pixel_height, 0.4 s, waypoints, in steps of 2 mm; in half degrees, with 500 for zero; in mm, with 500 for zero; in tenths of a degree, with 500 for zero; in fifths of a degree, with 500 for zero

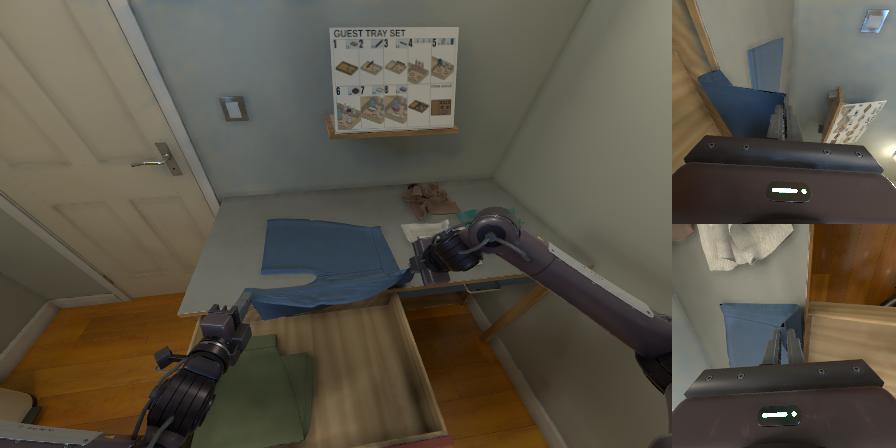R 224 529 383, -8 89 45, 16 46 -87, 8. L -205 479 258, 8 31 95, 3 -95 31, 3. Base. Head 0 43. Camera 1456, 0 68 73, 100 0 0

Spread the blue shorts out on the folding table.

R412262466498500500496 L247289492496497500498
